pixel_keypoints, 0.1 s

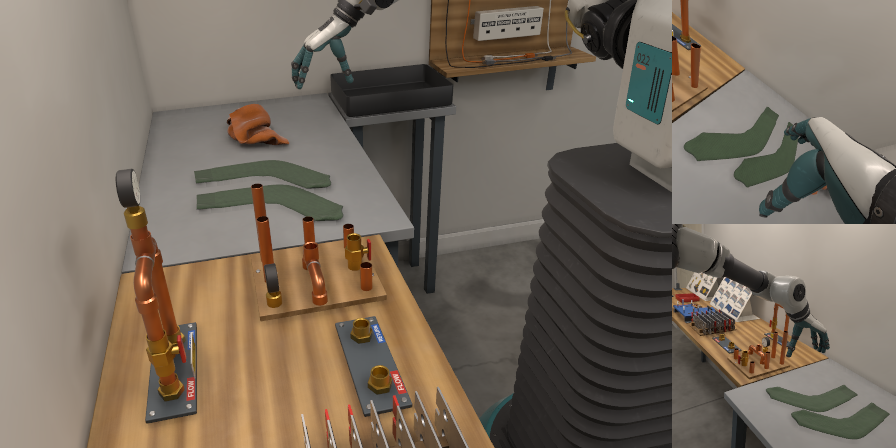R -26 -327 1282, 5 86 51, -98 13 -13, 96, tips 15 -12 123, 21 106 124, 4 106 125, -13 107 122, -28 104 102. Base. Camera 1447, -4 -86 -52

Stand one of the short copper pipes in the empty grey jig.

R484204500
